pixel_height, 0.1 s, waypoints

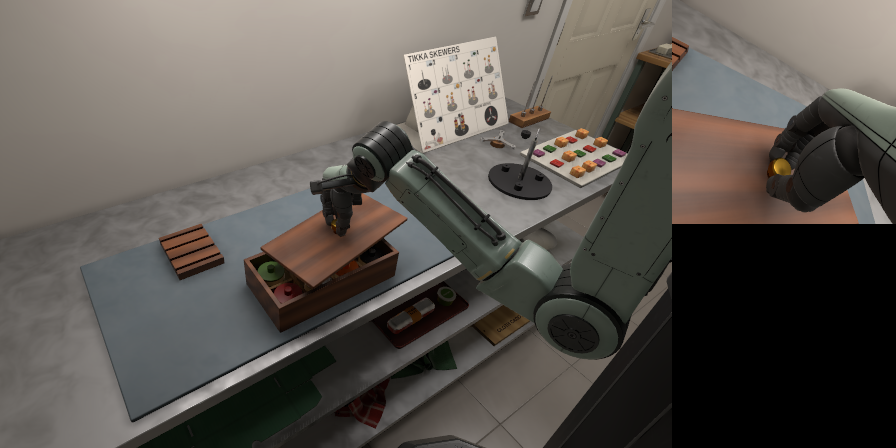R 32 557 680, 0 100 0, -28 0 96, 16, tips 19 36 149, 31 71 150, 8 72 149, -14 51 68. Base. Camera 704, 3 64 77, 100 -5 0

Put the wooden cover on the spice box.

R324231144500522500486t504531488i496483493m499485493r500500500 B500500501
